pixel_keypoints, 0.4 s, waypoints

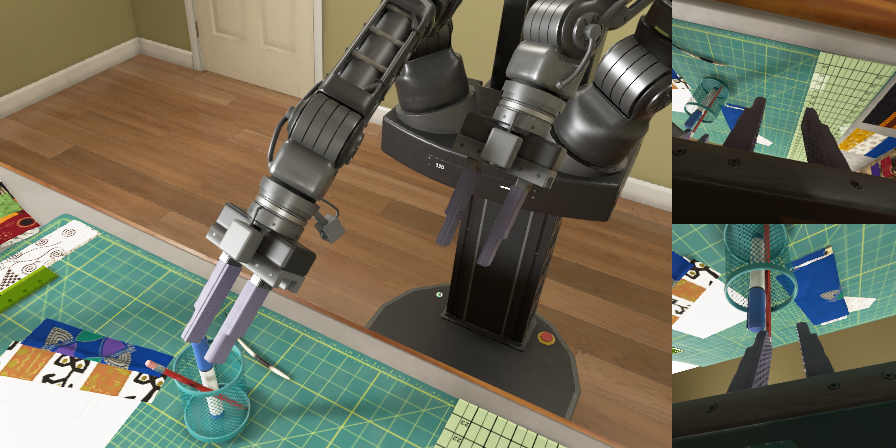R -141 128 684, -50 87 4, 73 44 -53, 30. L 153 25 734, -36 91 20, 81 42 -42, 42. Camera 683, 0 -78 -62

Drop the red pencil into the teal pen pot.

R431472496368601503394633496 L671389499652548499605514499
